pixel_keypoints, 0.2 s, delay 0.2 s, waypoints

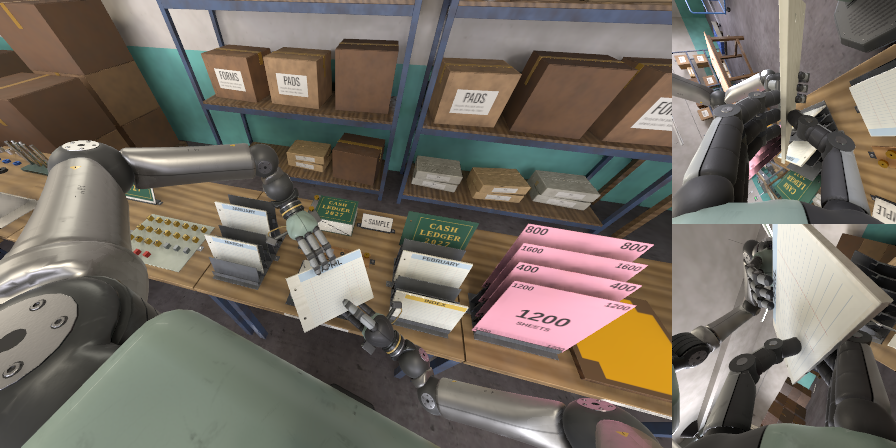R 25 204 585, -76 -65 1, -14 17 98, 0, tips 0 10 132, 23 26 147, 0 26 147, -23 26 148. L -33 103 581, 50 87 1, -23 13 96, 5, tips 0 13 144, 23 -11 146, 0 -10 147, -23 -10 146. Base. Camera 819, 0 -66 -75

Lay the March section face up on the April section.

R530662518502606573502607569t500507495i500488496m500488496r500488497 L437478511461532564460538540t500507501i500493500m500492500r500491501 B500500500
